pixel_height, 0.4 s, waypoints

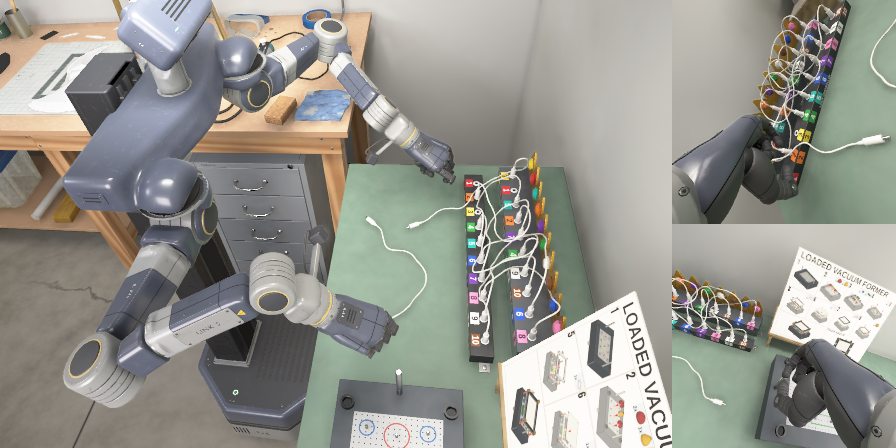R -24 774 438, 9 97 25, 94 0 -33, 0, tips 18 36 106, 18 57 108, 6 44 75, -10 40 66, -22 39 60. L 170 920 947, 35 92 16, -70 14 70, 17, tips 17 -24 107, 17 -69 108, 6 -43 74, -10 -40 66, -21 -39 60. Base. Camera 1032, -8 74 66, 99 11 0

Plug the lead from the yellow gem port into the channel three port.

R369329258500500500500i499500500m500500500r500500499l500500500 L430194078457500555501t500501500m499500500r500500500l500500500 B500500500
